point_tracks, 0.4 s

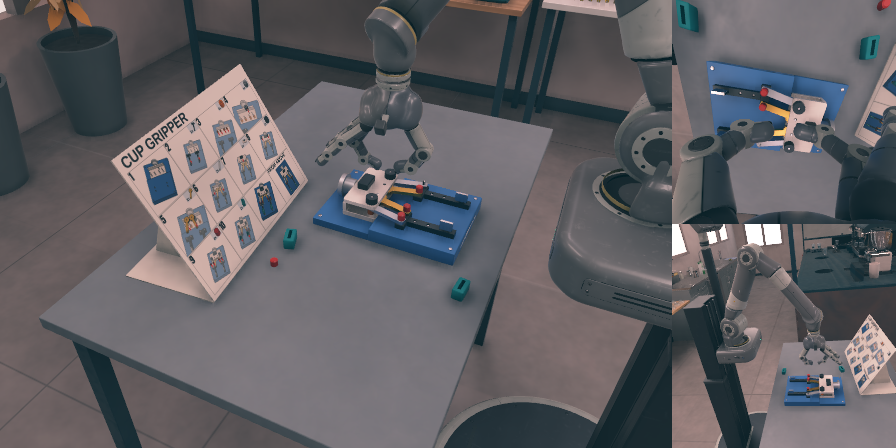R 100 -108 1119, 0 78 62, -95 -20 26, 23, tips 0 -24 158, 30 124 157, 0 22 161, -30 125 157. Base. Camera 750, 0 -79 -61
0: (390.0, 111.4, 1.044)
1: (397.3, 169.4, 1.113)
2: (375.8, 165.5, 1.124)
3: (0.000, -0.024, 0.158)
4: (0.030, 0.124, 0.157)
5: (0.000, 0.022, 0.161)
6: (-0.030, 0.125, 0.157)
base: (0.000, 0.000, 0.000)

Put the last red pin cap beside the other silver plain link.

0: (356.6, 129.5, 1.031)
1: (365.6, 183.2, 1.110)
2: (344.1, 187.1, 1.100)
5: (0.000, 0.022, 0.160)
